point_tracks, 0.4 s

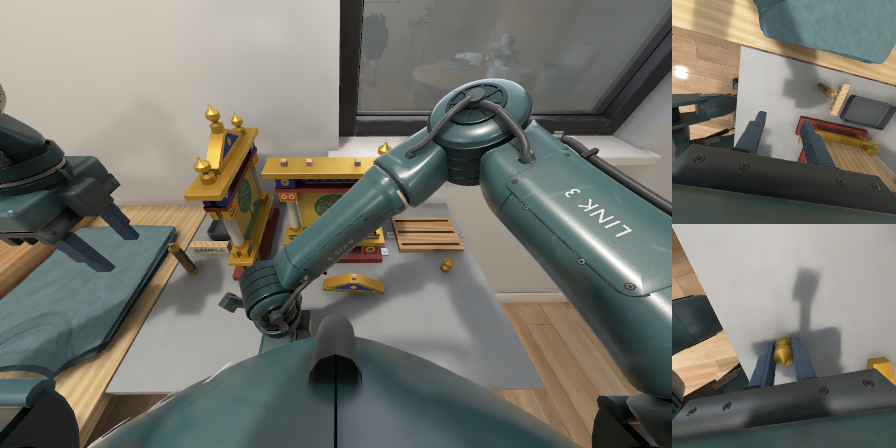R -87 230 438, 0 70 72, 0 -72 70, 23. L -328 35 333, 0 70 71, -1 -71 70, 48. Base. Head 0 46. Camera 493, 0 -70 -72
0: (279.4, 316.3, 0.352)
1: (289.1, 352.9, 0.423)
2: (292.2, 329.2, 0.453)
10: (37.2, 178.8, 0.247)
11: (128.6, 229.9, 0.356)
12: (97.3, 266.4, 0.309)
base: (0.000, 0.000, 0.000)
head: (-0.001, 0.798)

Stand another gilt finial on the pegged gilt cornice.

0: (276.2, 298.4, 0.333)
1: (287.2, 336.9, 0.407)
2: (289.8, 318.6, 0.430)
10: (37.3, 178.6, 0.247)
11: (128.6, 229.7, 0.357)
12: (97.3, 266.1, 0.309)
